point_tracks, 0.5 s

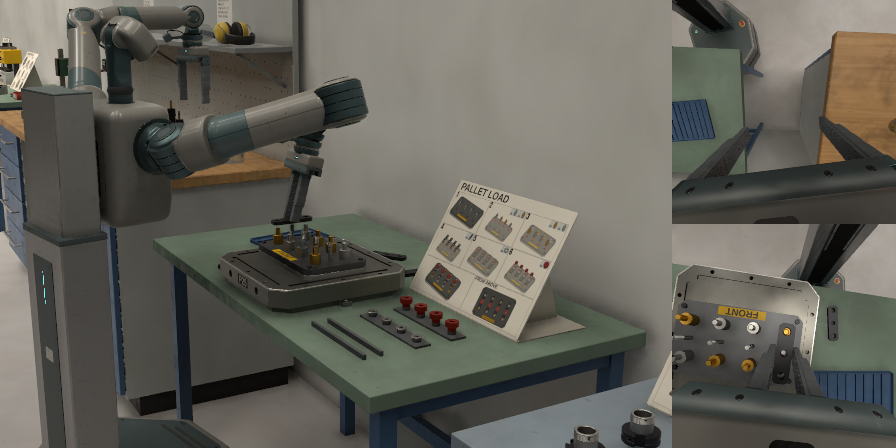R -115 -21 2364, -22 97 12, -47 -21 86, 30. L -460 -410 2967, 0 97 24, -63 -18 75, 128. Base. Camera 703, 0 -97 -24
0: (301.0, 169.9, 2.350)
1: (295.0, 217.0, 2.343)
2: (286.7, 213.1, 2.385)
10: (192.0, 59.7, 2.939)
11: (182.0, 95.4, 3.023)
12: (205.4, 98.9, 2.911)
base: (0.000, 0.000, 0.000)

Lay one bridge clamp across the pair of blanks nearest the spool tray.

0: (300.9, 178.4, 2.356)
1: (292.4, 224.2, 2.361)
2: (289.1, 222.5, 2.378)
10: (192.1, 59.7, 2.939)
11: (182.1, 95.4, 3.023)
12: (205.5, 98.9, 2.912)
